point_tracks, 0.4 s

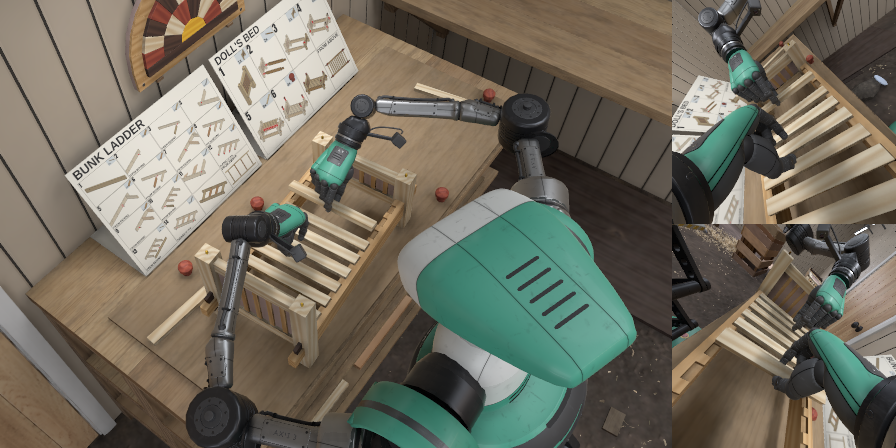R -7 -47 1455, -13 70 71, -52 56 -65, 10, tips 15 29 124, 15 63 126, 6 45 63, -10 42 56, -21 41 51. L -86 41 1377, 5 52 85, -53 74 -42, 15, tips 15 -26 124, 15 -68 125, 7 -43 74, -10 -41 66, -22 -39 60. Base. Camera 1320, 0 -58 -82
0: (338.7, 160.5, 1.371)
1: (335.1, 198.3, 1.465)
2: (328.1, 205.5, 1.446)
3: (0.015, 0.029, 0.124)
4: (0.015, 0.063, 0.126)
5: (0.006, 0.045, 0.063)
6: (-0.010, 0.042, 0.056)
7: (-0.021, 0.041, 0.051)
10: (287.9, 211.7, 1.275)
11: (289.4, 248.8, 1.370)
12: (298.7, 236.3, 1.384)
13: (0.015, -0.026, 0.124)
14: (0.015, -0.068, 0.125)
15: (0.007, -0.043, 0.074)
16: (-0.010, -0.041, 0.066)
17: (-0.022, -0.039, 0.060)
base: (0.000, 0.000, 0.000)

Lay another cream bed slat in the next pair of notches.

0: (338.6, 164.2, 1.381)
1: (334.0, 202.7, 1.472)
2: (329.3, 207.6, 1.459)
3: (0.016, 0.042, 0.121)
4: (0.017, 0.051, 0.122)
6: (-0.011, 0.042, 0.056)
10: (288.0, 211.7, 1.275)
11: (289.5, 248.9, 1.369)
12: (298.9, 236.2, 1.384)
15: (0.006, -0.043, 0.074)
17: (-0.021, -0.038, 0.059)
